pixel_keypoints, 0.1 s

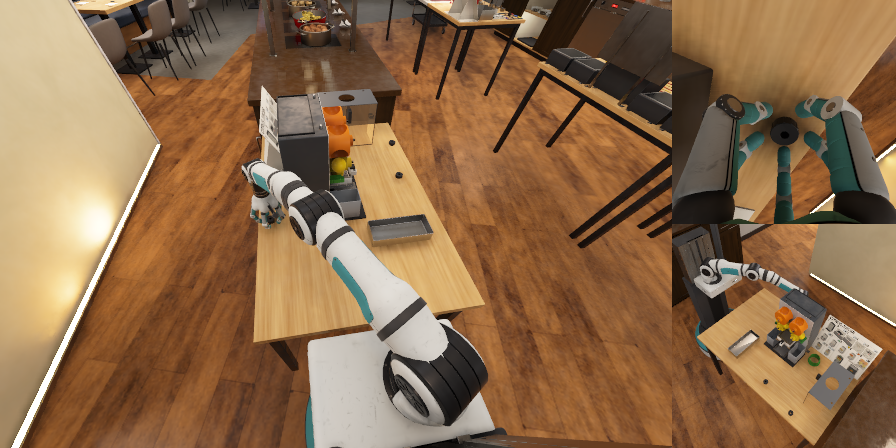R -271 -22 1043, 0 62 79, -94 -28 22, 54, tips 0 -35 146, 34 -11 147, 21 28 147, -21 29 147, -33 -11 147. Base. Head -9 52. Camera 823, 0 -62 -78

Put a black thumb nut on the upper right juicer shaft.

R428461500441493501427488499t500504500i495501500m497496500r503496500l505501500 B500500500
